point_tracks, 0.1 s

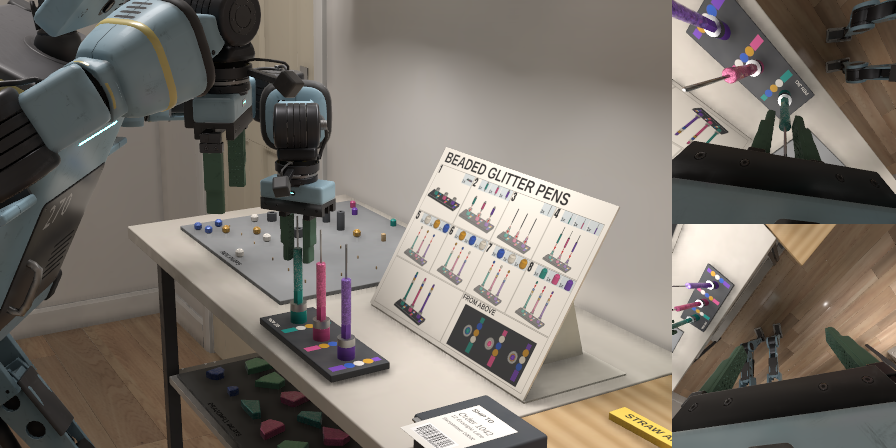R -132 -42 1219, 0 95 30, -11 30 -95, 110. L -60 47 1615, 0 96 29, -89 -13 44, 25. Base. Camera 1454, 0 -96 -30
0: (222.3, 89.7, 1.183)
1: (237.0, 174.9, 1.281)
2: (213.9, 203.5, 1.157)
10: (296.6, 179.8, 1.580)
11: (285.5, 250.4, 1.625)
12: (310.0, 254.5, 1.605)
base: (0.000, 0.000, 0.000)

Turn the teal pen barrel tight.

0: (222.5, 89.9, 1.183)
1: (237.2, 175.1, 1.281)
2: (214.0, 203.6, 1.158)
10: (296.5, 179.9, 1.580)
11: (283.6, 252.5, 1.615)
12: (311.8, 252.4, 1.615)
